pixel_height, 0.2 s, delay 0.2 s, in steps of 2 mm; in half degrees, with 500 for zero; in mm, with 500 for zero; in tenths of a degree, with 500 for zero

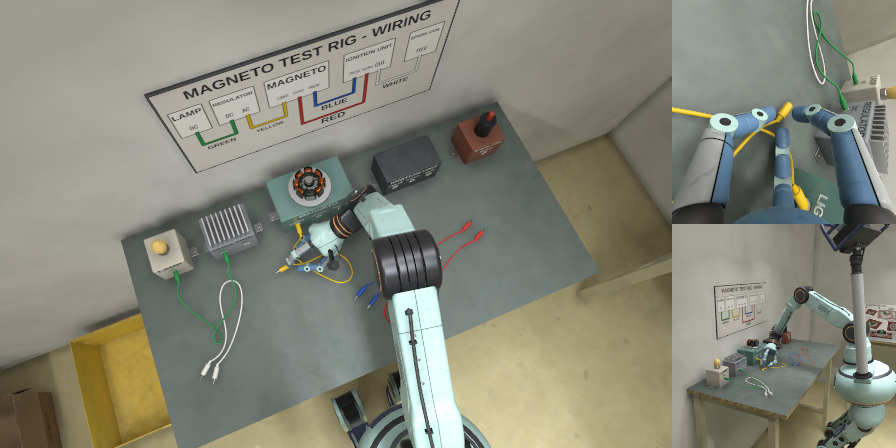R -93 1151 285, -71 59 -40, -68 -40 62, 22, tips 0 -19 147, 16 10 146, -17 8 147. Base. Camera 2003, 1 95 32, 100 -1 0

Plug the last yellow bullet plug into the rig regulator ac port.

R291265418500499500489t500504499i495497498m507498497 B500500500
